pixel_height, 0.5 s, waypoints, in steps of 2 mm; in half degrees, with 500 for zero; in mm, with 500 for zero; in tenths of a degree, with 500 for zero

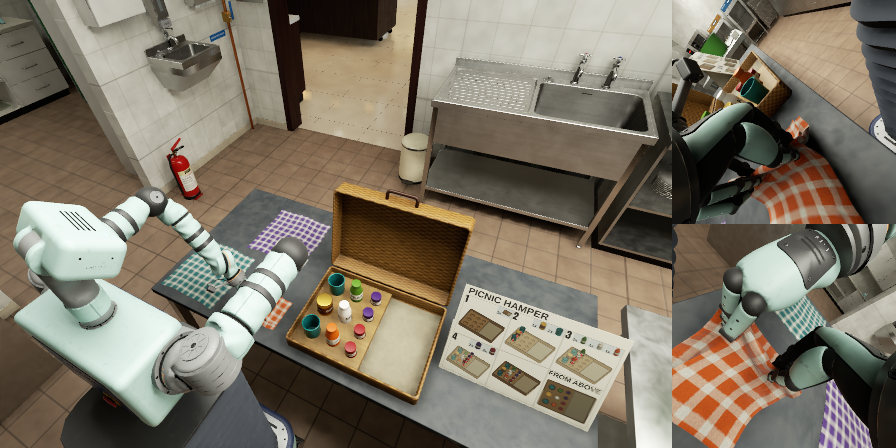R -304 1077 766, 1 100 0, -89 0 45, 0, tips 15 31 105, 19 42 106, 6 39 105. L -341 1076 697, -1 100 0, -89 -1 45, 0, tips 12 -29 105, 18 -41 105, 4 -41 106. Base. Camera 1944, -3 70 71, 100 5 0

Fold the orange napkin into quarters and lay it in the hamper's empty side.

R265287438t501522491i497485493m499494496 L252304438500500500501t503476490i498513494m500508495 B500500500
